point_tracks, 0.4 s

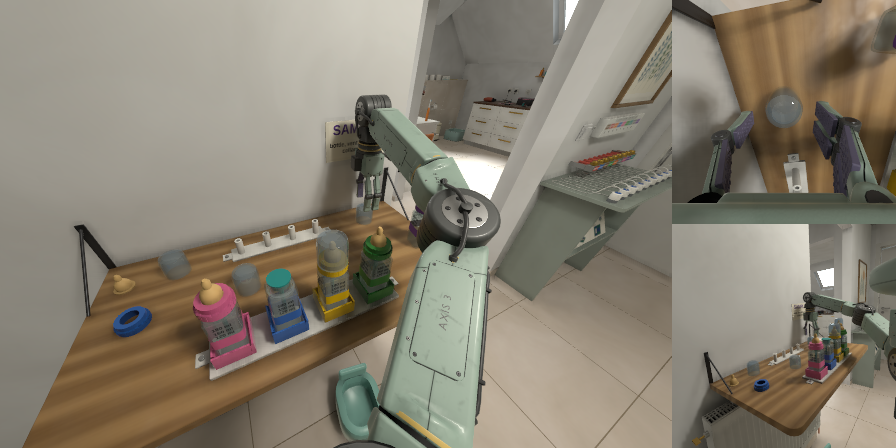R 90 -76 689, 0 82 58, 28 55 -78, 76. Base. Camera 407, 0 -82 -57
0: (367.5, 160.0, 0.620)
1: (358.5, 191.3, 0.727)
2: (370.6, 205.9, 0.651)
base: (0.000, 0.000, 0.000)

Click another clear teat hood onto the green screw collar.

0: (366.7, 174.1, 0.644)
1: (358.3, 202.9, 0.748)
2: (369.2, 217.1, 0.678)
